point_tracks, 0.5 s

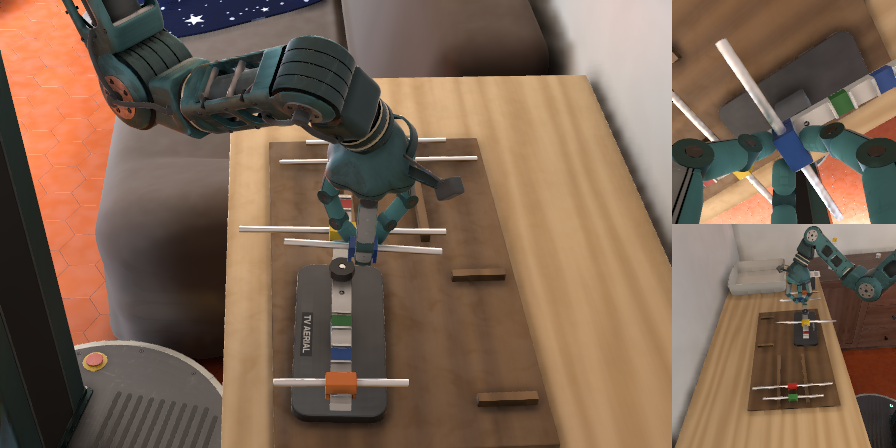R 31 16 1070, -5 73 68, -89 28 -37, 19, tips 0 -16 151, 19 11 153, -13 7 151. Camera 916, 2 -73 -68
0: (370.9, 153.1, 0.988)
1: (377.8, 232.5, 1.077)
2: (347.1, 242.4, 1.063)
3: (0.000, -0.016, 0.151)
4: (0.019, 0.011, 0.153)
5: (-0.013, 0.007, 0.151)

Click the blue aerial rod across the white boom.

0: (348.1, 231.1, 0.943)
1: (353.2, 316.3, 1.022)
2: (333.3, 323.6, 1.012)
3: (0.000, -0.012, 0.149)
4: (0.007, 0.004, 0.147)
5: (-0.005, 0.003, 0.147)
